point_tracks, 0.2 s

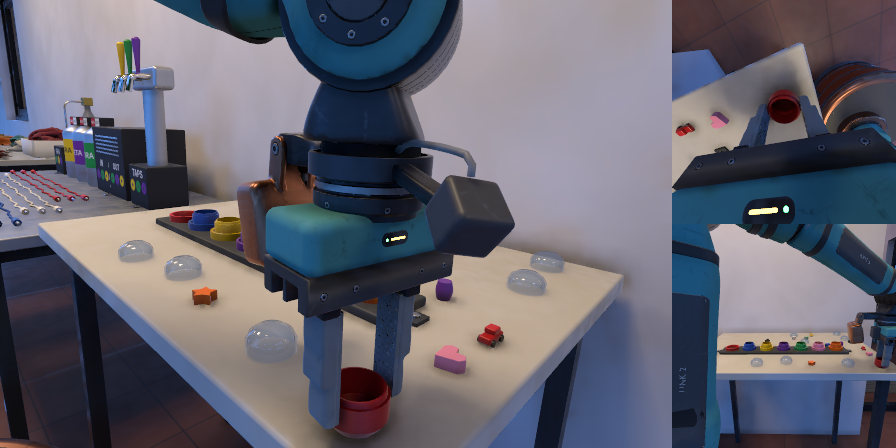R 14 106 266, -4 97 24, -80 11 -59, 43. Camera 191, 4 -97 -23
0: (366.5, 205.2, 0.238)
1: (391.4, 370.1, 0.285)
2: (316.8, 403.8, 0.248)

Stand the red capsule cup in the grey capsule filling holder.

0: (366.3, 203.8, 0.238)
1: (389.5, 369.4, 0.284)
2: (318.5, 401.1, 0.249)
